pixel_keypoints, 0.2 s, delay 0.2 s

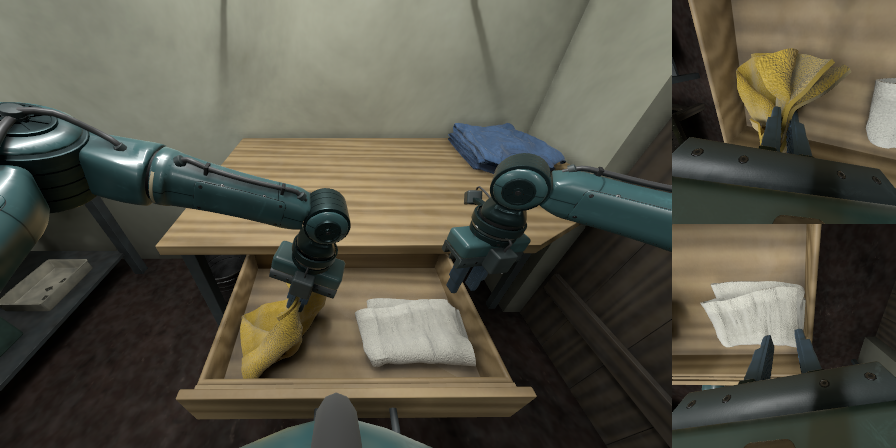R 231 108 460, -5 79 62, 98 -8 18, 29. L -74 147 472, -29 76 59, 94 33 4, 9. Base. Head 0 38. Camera 1181, 0 -79 -62

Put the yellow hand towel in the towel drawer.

R653512500613590501637585500 L495567533479628528467624524
